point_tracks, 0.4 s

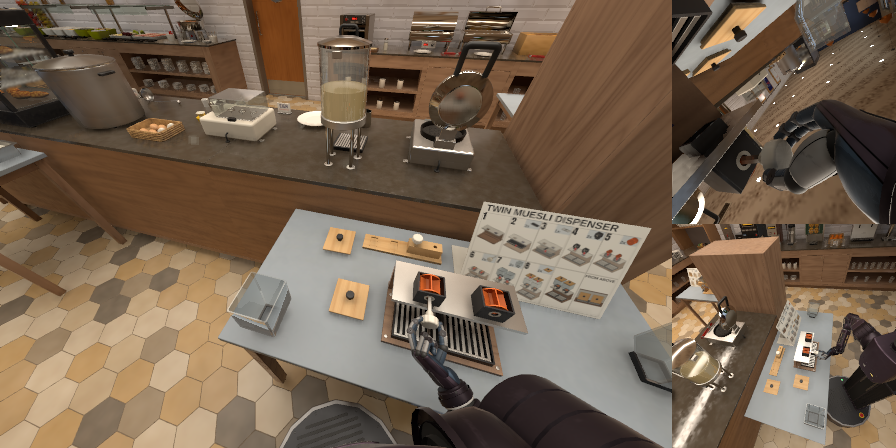R 214 231 516, 26 -86 44, -96 -19 19, 30, tips 13 17 104, 21 60 105, 5 60 105, -8 36 47, -18 35 43. Base. Head -14 46. Camera 713, 0 -70 -72
0: (423.9, 384.5, 0.463)
1: (439.6, 326.1, 0.512)
2: (416.7, 320.1, 0.521)
3: (0.013, 0.017, 0.104)
4: (0.021, 0.060, 0.105)
5: (0.005, 0.060, 0.105)
6: (-0.008, 0.036, 0.047)
7: (-0.018, 0.035, 0.043)
base: (0.000, 0.000, 0.000)
head: (-0.251, 0.799)

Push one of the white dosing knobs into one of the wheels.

0: (424.0, 383.0, 0.465)
1: (436.4, 324.1, 0.515)
2: (420.1, 319.9, 0.522)
3: (0.014, 0.032, 0.101)
4: (0.020, 0.052, 0.104)
5: (0.005, 0.053, 0.103)
6: (-0.008, 0.035, 0.047)
7: (-0.018, 0.034, 0.043)
head: (-0.248, 0.798)
